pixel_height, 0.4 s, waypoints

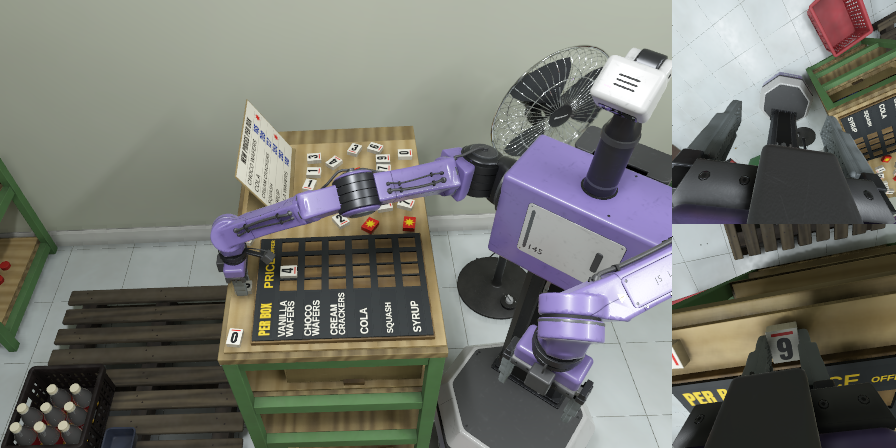R -303 1228 891, -1 100 0, -3 0 100, 33. L 270 858 405, 0 100 0, -77 0 64, 94. Base. Camera 1262, -4 75 66, 100 5 0

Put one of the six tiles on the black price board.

R249273073500558500490 L536390404 B500500500
